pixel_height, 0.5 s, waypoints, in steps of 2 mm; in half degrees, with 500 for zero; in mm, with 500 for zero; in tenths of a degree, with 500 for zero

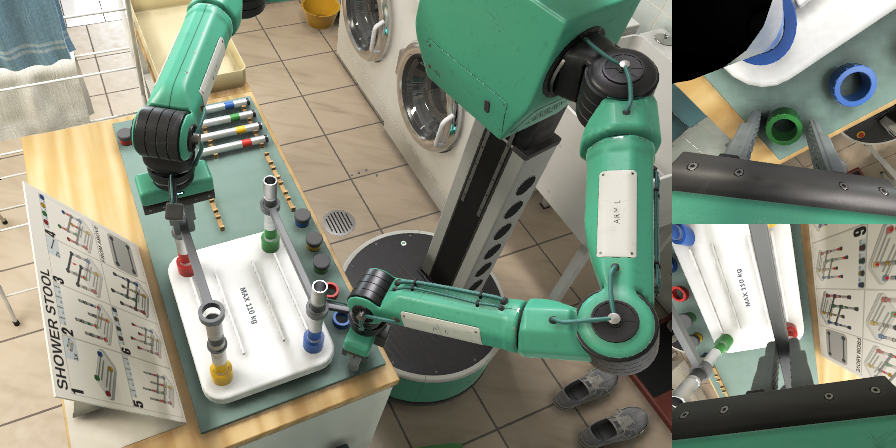R -192 793 612, 1 100 0, -92 1 -39, 13. L 134 1042 514, 0 100 0, 36 0 93, 53. Base. Camera 1906, 7 78 62, 100 -8 0

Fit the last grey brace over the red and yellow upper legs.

R183228552500499500487 L358350432500500499500 B500500500
